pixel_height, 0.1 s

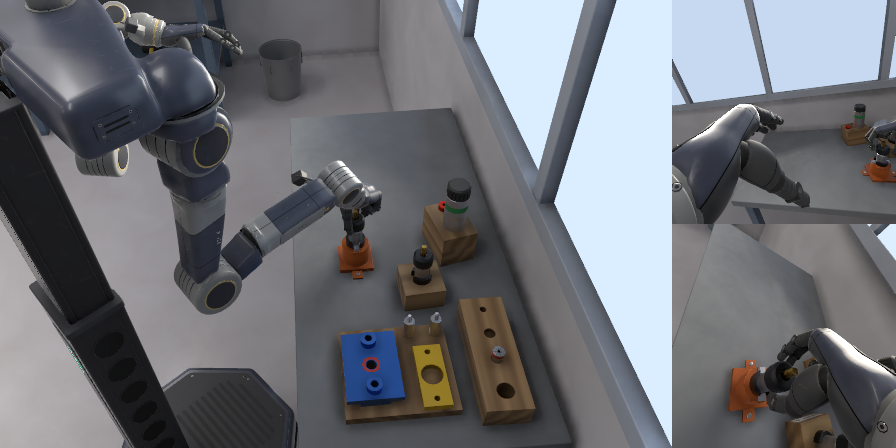R 13 951 961, 0 100 0, 39 0 92, 47, tips 15 16 124, 24 78 126, 6 78 125, -10 40 66, -21 39 59. L -294 704 1224, 57 76 -30, -79 43 -43, 96, tips 15 12 123, 21 -106 124, 4 -106 125, -13 -107 122, -28 -104 102. Base. Camera 1085, -2 71 71, 100 3 0

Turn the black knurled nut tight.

R354219134500452500499t500500500i500500500m500500500r500500500l500500500 B500500500
